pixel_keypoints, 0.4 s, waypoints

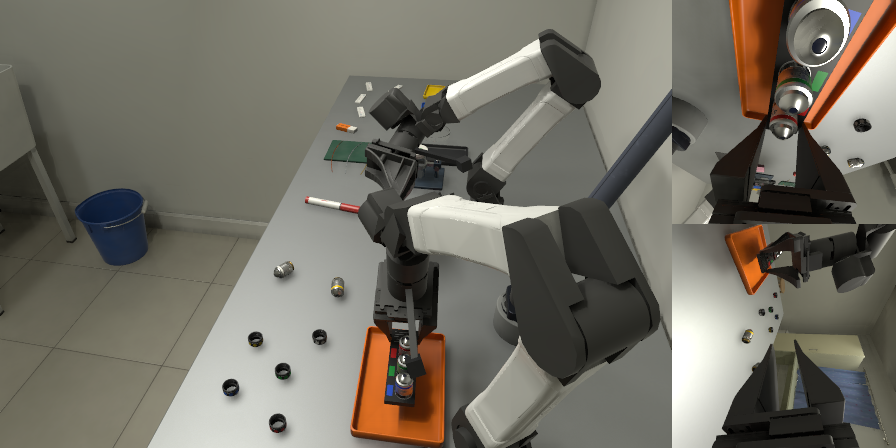R 114 -49 974, -45 71 -55, -4 -63 -77, 26. L 106 175 822, 10 57 82, -99 -6 16, 41. Camera 687, -3 -81 -59

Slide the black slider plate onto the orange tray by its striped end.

R584397500560471500561446500 L567630512551676510583681512
